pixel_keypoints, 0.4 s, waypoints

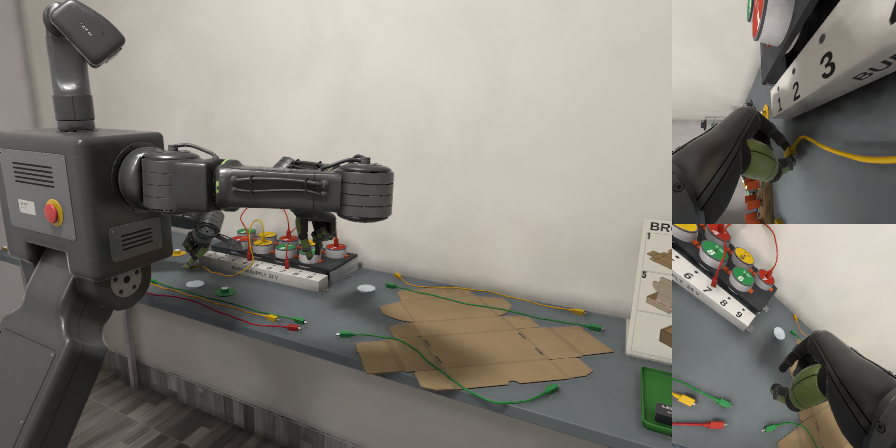R -53 66 1172, 6 97 22, 51 -22 83, 9, tips 15 30 124, 15 64 125, 7 43 74, -10 40 66, -21 39 60. L -454 125 1527, -58 79 21, 2 28 -96, 1, tips 15 -36 124, 16 -58 125, 7 -44 67, -10 -41 60, -21 -40 54. Base. Camera 1339, 0 -97 -26

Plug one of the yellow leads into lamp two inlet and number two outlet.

R473466500475541502479537497t500500500i500500500m500500500r500500499l500500500 L367481492356535496356533490t501494498i501506498m500500498r500499498l500499498 B500500500
